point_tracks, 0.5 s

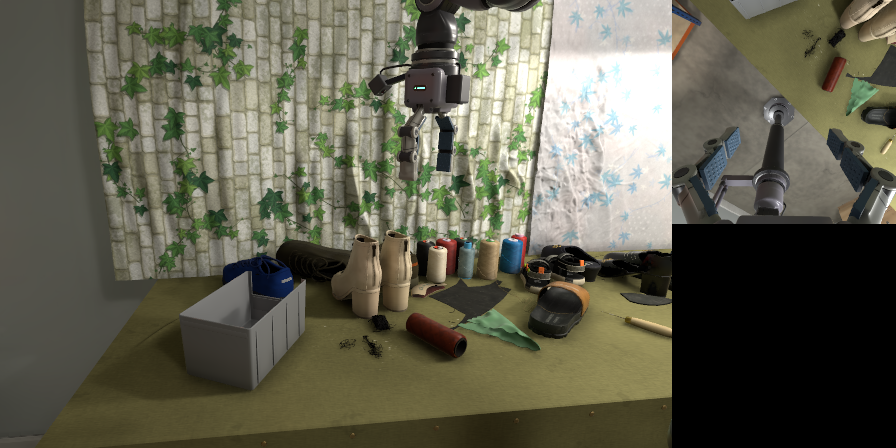R 133 -70 608, -1 97 26, 61 -20 77, 106. Camera 477, 1 -97 -26
0: (431.9, 88.5, 0.577)
1: (405.6, 179.9, 0.559)
2: (444.0, 170.4, 0.656)

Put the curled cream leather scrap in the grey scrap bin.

0: (435.8, 105.0, 0.608)
1: (416.9, 189.2, 0.615)
2: (440.5, 182.8, 0.668)
